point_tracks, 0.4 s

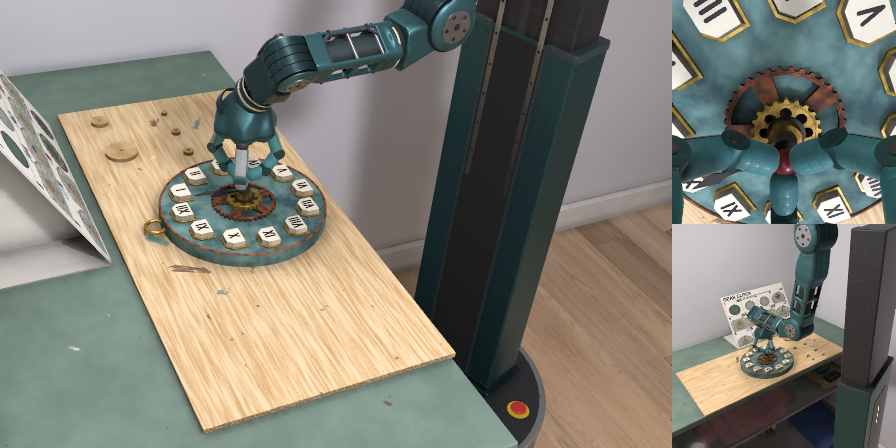R -146 -67 1434, -9 80 59, 85 38 -38, 9, tips 0 -13 135, 12 7 136, -10 6 136. Base. Camera 889, 9 -80 -60
0: (245.0, 115.0, 1.363)
1: (235.3, 177.6, 1.440)
2: (249.9, 184.1, 1.429)
3: (0.000, -0.013, 0.135)
4: (0.012, 0.007, 0.136)
5: (-0.010, 0.006, 0.136)
base: (0.000, 0.000, 0.000)

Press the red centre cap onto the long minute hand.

0: (245.9, 114.3, 1.363)
1: (238.3, 177.9, 1.438)
2: (248.5, 182.5, 1.431)
3: (0.000, -0.007, 0.132)
4: (0.001, 0.000, 0.127)
5: (0.000, -0.001, 0.128)
